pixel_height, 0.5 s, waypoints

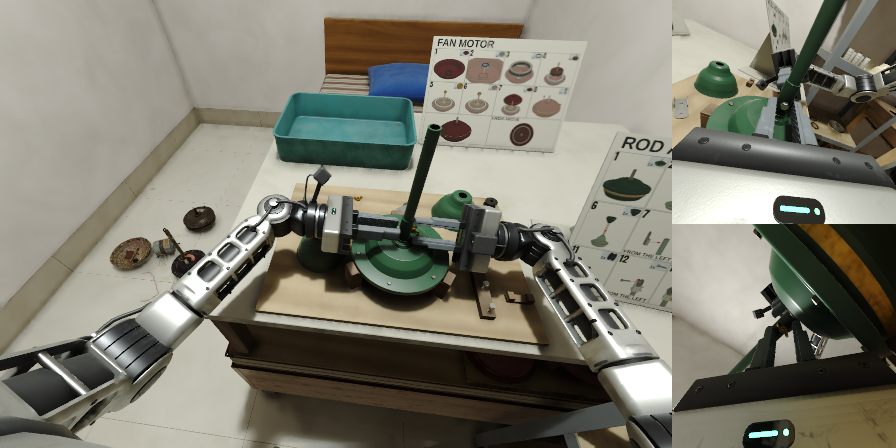R 149 382 317, -99 -3 13, -10 82 -56, 24. L 100 381 324, 99 7 -8, -7 -17 -98, 21. Base. Head 8 49. Camera 513, 0 75 66, 100 0 0

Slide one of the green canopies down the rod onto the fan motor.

R432232130500499500500 L343221137499486518500 B500500500 E499500
